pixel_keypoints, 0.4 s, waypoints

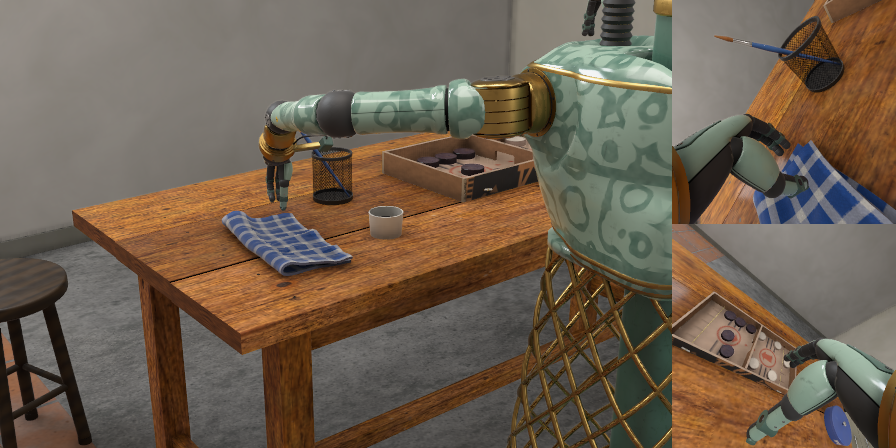R 495 -354 1663, 2 94 34, -28 -32 90, 81, tips 13 -10 103, 18 89 104, 3 90 105. L -104 -45 1651, 0 95 33, 27 31 -91, 39, tips 13 -13 105, 17 -65 105, 3 -65 105. Camera 580, -2 -94 -35

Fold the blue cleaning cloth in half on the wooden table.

R768128500 L435368508444468510432452511t500501499i500500501m500500500
